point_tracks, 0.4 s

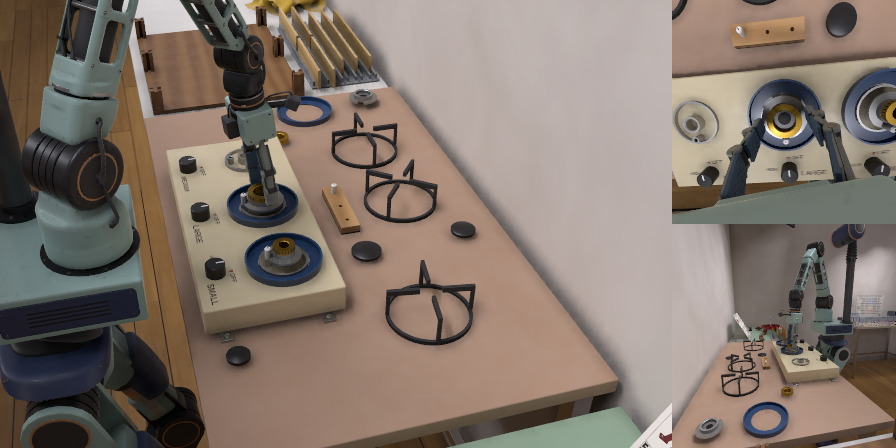R -141 -77 1559, 9 78 62, 44 53 -73, 70. Base. Camera 966, 0 -81 -59
0: (252.3, 130.7, 1.485)
1: (253.4, 172.1, 1.592)
2: (270.8, 195.1, 1.527)
base: (0.000, 0.000, 0.000)

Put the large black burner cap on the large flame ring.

0: (254.7, 117.2, 1.467)
1: (254.9, 160.0, 1.575)
2: (273.3, 183.3, 1.507)
